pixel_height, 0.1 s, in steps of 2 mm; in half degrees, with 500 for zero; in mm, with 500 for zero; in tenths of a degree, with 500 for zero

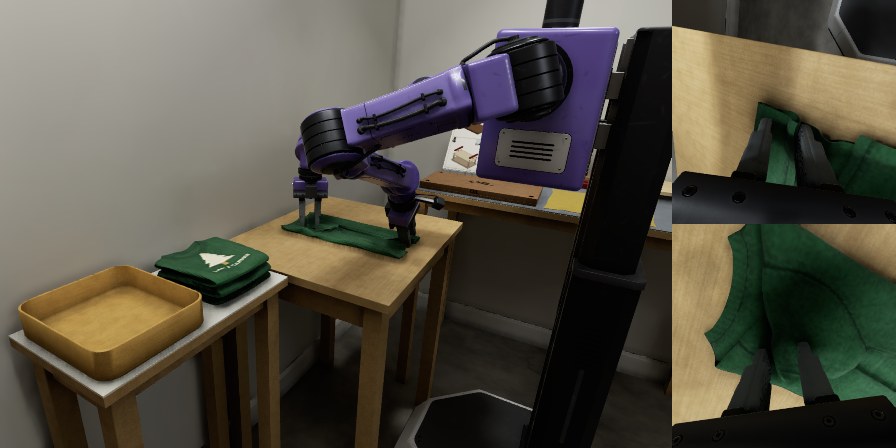R -61 398 1118, 0 100 0, 99 1 11, 31. L 208 404 1036, 25 86 43, -43 50 -75, 28. Base. Camera 1149, 1 34 94, 100 -4 0

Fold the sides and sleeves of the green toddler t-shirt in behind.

R307219376500500500509 L406235373500500500506
